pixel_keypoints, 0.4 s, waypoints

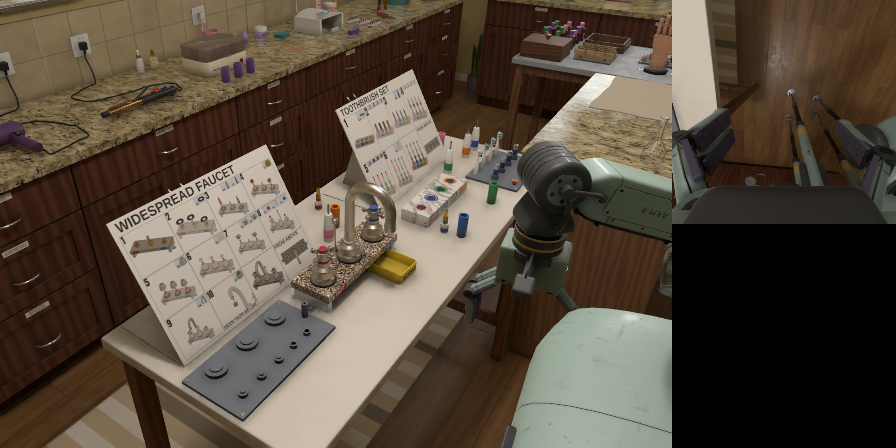R 261 150 816, 0 84 54, 89 25 -38, 120. Base. Camera 1664, 0 -84 -54

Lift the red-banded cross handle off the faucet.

R694554499631632499730678499 B580462576
